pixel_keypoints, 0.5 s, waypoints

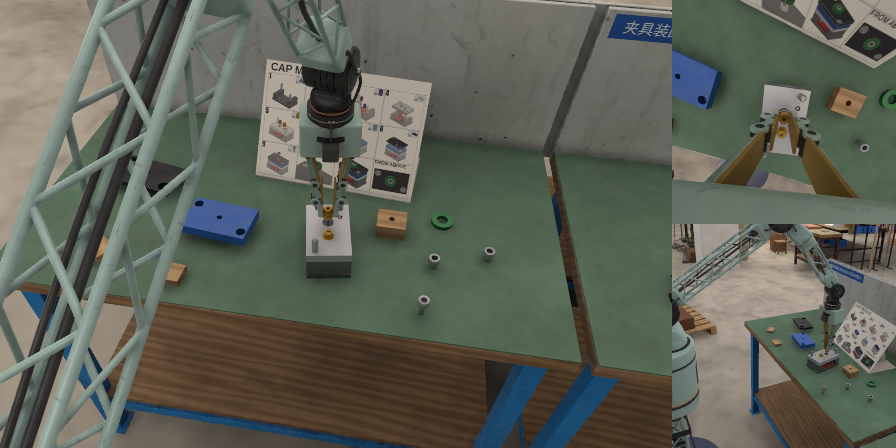R -17 -43 1186, -3 70 72, 100 0 4, 20. Base. Camera 943, 2 -70 -71

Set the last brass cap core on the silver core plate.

R492413506484475505499475505 B500500500
